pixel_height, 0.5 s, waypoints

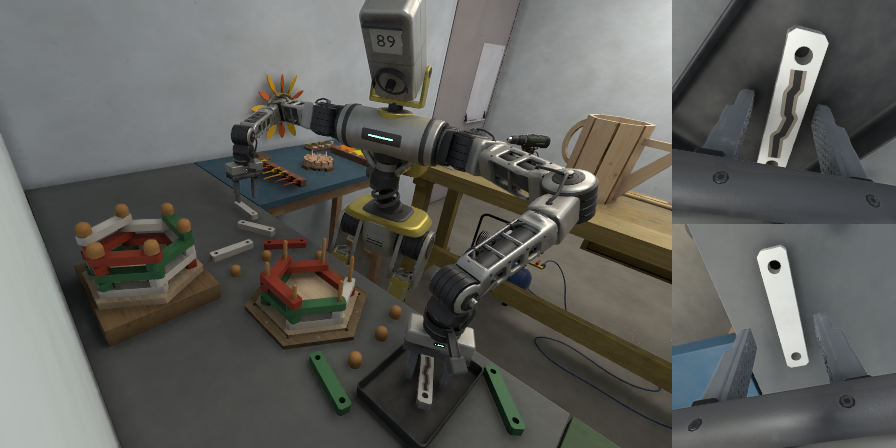R -266 490 1044, 0 100 0, -74 1 -68, 50. L 217 535 414, 0 100 0, -96 0 28, 50. Base. Camera 553, 4 48 88, 100 -9 0

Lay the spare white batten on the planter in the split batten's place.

R245208014 L425374018 B500500500
